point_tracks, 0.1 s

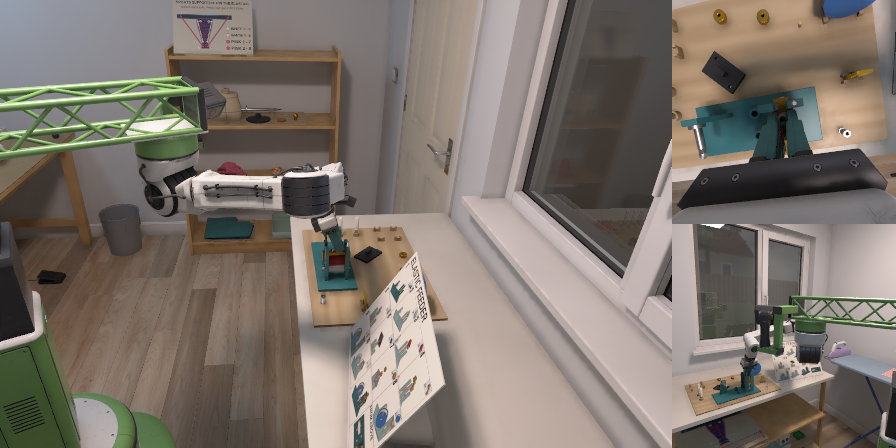R 9 66 1422, 35 81 48, 12 47 -88, 14. Base. Camera 1659, 3 -88 -47
0: (323.6, 212.4, 1.364)
1: (337.1, 242.0, 1.436)
2: (338.6, 247.7, 1.407)
base: (0.000, 0.000, 0.000)

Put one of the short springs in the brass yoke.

0: (323.7, 212.7, 1.365)
1: (336.7, 241.2, 1.443)
2: (338.7, 249.4, 1.401)
